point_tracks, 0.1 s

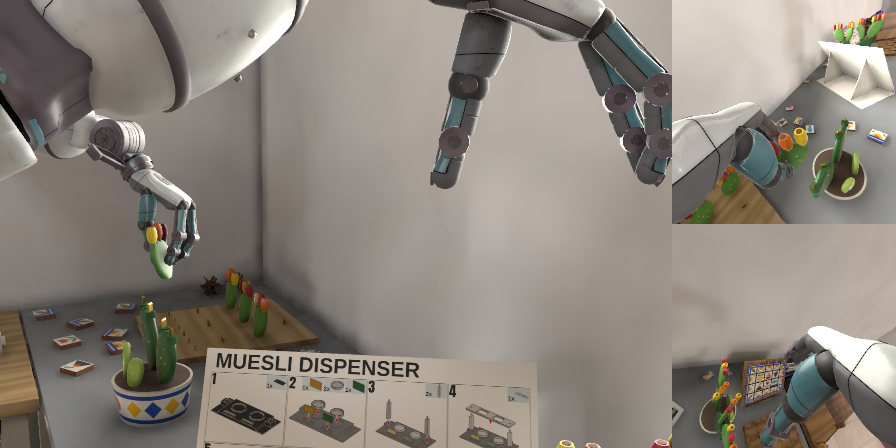R 152 -46 553, 9 98 18, 96 -3 -29, 119, tips 21 -14 152, 30 130 154, 6 130 155. L -327 58 1440, -4 100 -2, -99 -3 15, 9, tips 21 -42 153, 34 -71 155, 9 -72 155. Camera 629, 1 -98 -21
0: (534.9, -8.8, 0.531)
1: (447.3, 165.5, 0.573)
2: (643.5, 154.5, 0.532)
3: (0.021, -0.014, 0.152)
4: (0.030, 0.130, 0.154)
5: (0.006, 0.130, 0.155)
10: (166.5, 190.9, 1.442)
11: (156.8, 253.2, 1.443)
12: (171.4, 253.8, 1.438)
13: (0.021, -0.042, 0.153)
14: (0.034, -0.071, 0.155)
15: (0.009, -0.072, 0.155)

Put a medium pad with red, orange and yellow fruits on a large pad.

0: (535.1, -8.8, 0.532)
1: (447.5, 165.5, 0.573)
2: (643.7, 154.4, 0.532)
10: (157.2, 192.5, 1.398)
11: (147.8, 256.7, 1.396)
12: (157.6, 257.3, 1.391)
13: (0.022, -0.053, 0.150)
14: (0.033, -0.063, 0.153)
15: (0.008, -0.067, 0.153)
